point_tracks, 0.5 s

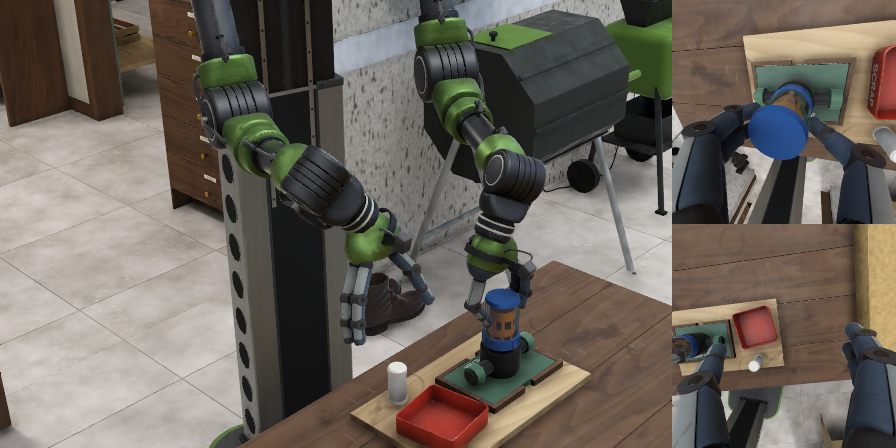R 79 130 1504, 25 95 21, -74 32 -59, 126, tips 0 -75 146, 12 74 147, -12 74 147. L 272 139 1719, 23 79 56, -77 50 -39, 49, tips 0 33 145, 12 -32 146, -12 -34 147. Base. Camera 1844, -4 -90 -44
0: (370.0, 234.4, 1.479)
1: (425.0, 294.6, 1.547)
2: (353.0, 332.7, 1.461)
3: (0.000, -0.075, 0.146)
4: (0.012, 0.074, 0.147)
5: (-0.012, 0.074, 0.147)
10: (490.0, 250.4, 1.652)
11: (485.3, 318.5, 1.706)
12: (515.3, 296.3, 1.733)
13: (0.000, 0.033, 0.145)
14: (0.012, -0.032, 0.146)
15: (-0.012, -0.034, 0.147)
base: (0.000, 0.000, 0.000)

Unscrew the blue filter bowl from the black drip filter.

0: (370.0, 234.0, 1.479)
1: (425.0, 294.3, 1.548)
2: (352.9, 332.2, 1.461)
10: (506.1, 252.9, 1.642)
11: (503.5, 319.1, 1.698)
12: (500.3, 295.3, 1.740)
13: (0.000, 0.024, 0.143)
14: (0.012, -0.025, 0.145)
15: (-0.012, -0.026, 0.146)
